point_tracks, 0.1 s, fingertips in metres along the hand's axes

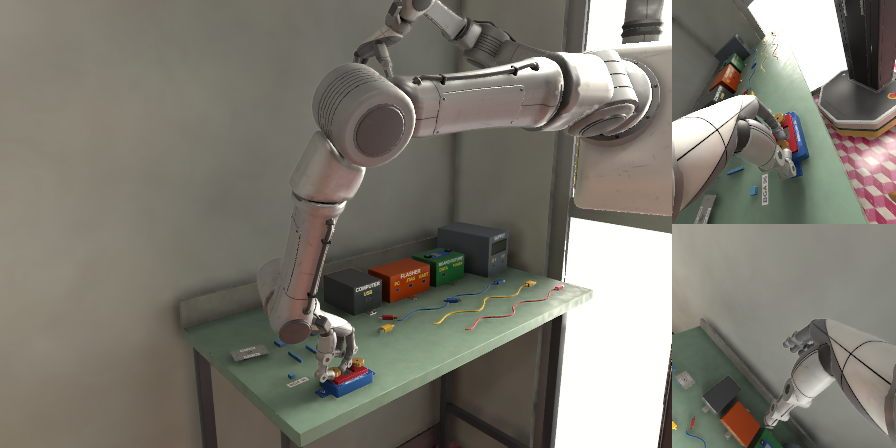R 87 -334 1212, 2 97 23, -82 -11 57, 104, tips 9 -10 133, 25 112 135, 7 113 135, -11 113 131. L -2 284 926, 2 97 23, -65 19 -73, 5, tips 17 -36 122, 19 -66 123, 7 -48 68, -11 -46 60. Camera 522, -2 -97 -23
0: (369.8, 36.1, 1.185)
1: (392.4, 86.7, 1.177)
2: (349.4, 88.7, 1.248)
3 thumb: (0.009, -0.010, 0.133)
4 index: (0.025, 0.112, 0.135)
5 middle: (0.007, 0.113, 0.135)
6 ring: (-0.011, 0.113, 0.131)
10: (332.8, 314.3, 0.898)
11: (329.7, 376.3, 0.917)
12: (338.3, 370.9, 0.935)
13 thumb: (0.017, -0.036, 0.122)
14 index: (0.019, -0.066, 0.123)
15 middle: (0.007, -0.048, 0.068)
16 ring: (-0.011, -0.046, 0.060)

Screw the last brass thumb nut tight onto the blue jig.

0: (369.7, 36.2, 1.184)
1: (392.2, 86.7, 1.177)
2: (349.2, 88.8, 1.247)
10: (332.7, 314.5, 0.898)
11: (330.6, 375.9, 0.918)
12: (337.6, 371.5, 0.933)
13 thumb: (0.018, -0.061, 0.111)
14 index: (0.024, -0.040, 0.106)
16 ring: (-0.011, -0.045, 0.061)
